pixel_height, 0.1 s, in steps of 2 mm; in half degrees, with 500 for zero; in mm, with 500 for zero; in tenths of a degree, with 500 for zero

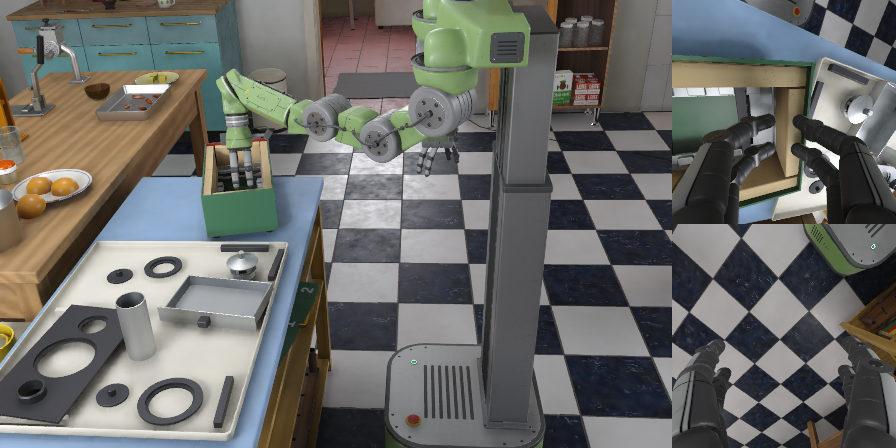R 296 1032 2217, 0 100 -1, -76 0 -65, 126, tips 18 -74 147, 18 74 147, -18 74 147, -18 -74 147. L -293 826 1722, 2 96 -29, 12 -29 -95, 18, tips 19 17 145, 18 -18 146, -18 -18 146, -18 16 145. Base. Camera 1756, -3 49 87, 100 5 0

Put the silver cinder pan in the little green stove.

R437164362i500500500m500500500r500500500 L242181466500500500504t500502501i500498501m500498501r500503501 B500500500
